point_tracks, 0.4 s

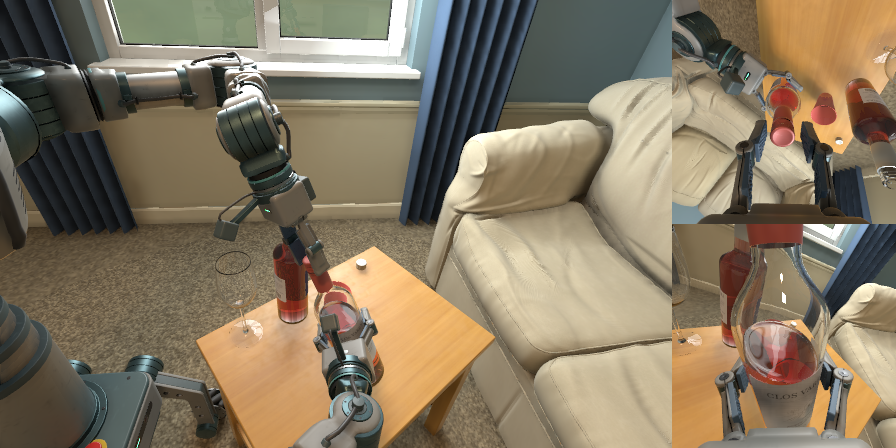R 15 183 638, -3 -35 94, 94 -33 -9, 72. L -42 57 547, 33 82 47, -61 -20 77, 44. Camera 1174, 4 -80 -59
0: (347.5, 369.6, 0.525)
1: (320.1, 328.8, 0.642)
2: (366.6, 313.6, 0.633)
10: (278.6, 194.0, 0.491)
11: (298.6, 253.2, 0.572)
12: (320.5, 264.2, 0.523)

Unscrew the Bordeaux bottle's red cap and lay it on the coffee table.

0: (347.4, 369.0, 0.524)
1: (322.4, 327.6, 0.640)
2: (364.1, 313.8, 0.632)
10: (278.5, 194.0, 0.490)
11: (305.5, 256.8, 0.554)
12: (312.5, 260.3, 0.539)
